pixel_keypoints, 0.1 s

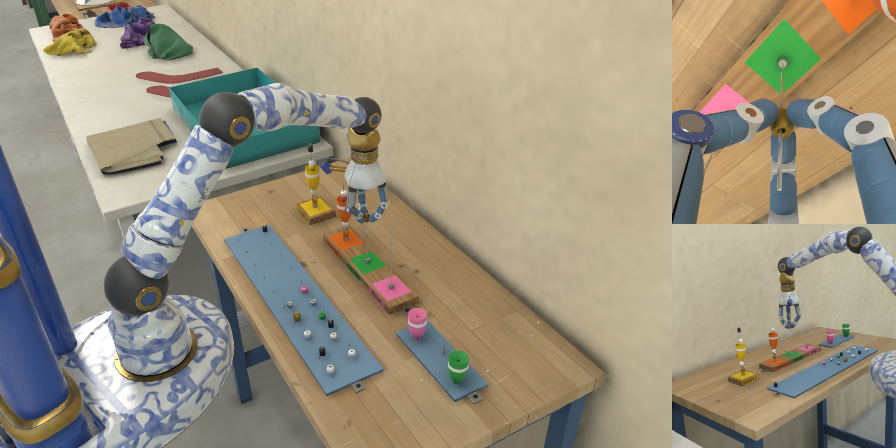R 69 -20 1472, 4 82 57, 74 -41 54, 9, tips 0 -13 146, 10 5 147, -12 7 146. Base. Camera 979, -5 -82 -57

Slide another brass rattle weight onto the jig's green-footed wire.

R528431509526500510532495507t500500500i499499499m501499499 B500500500
